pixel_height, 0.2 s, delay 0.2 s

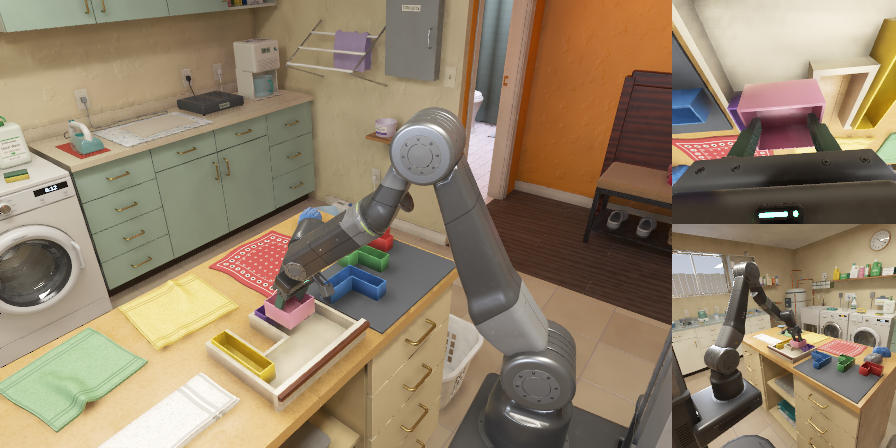R -134 710 918, -29 92 25, -65 0 -76, 61. Camera 807, -1 48 88, 100 3 0

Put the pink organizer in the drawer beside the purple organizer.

R289302094500500501504
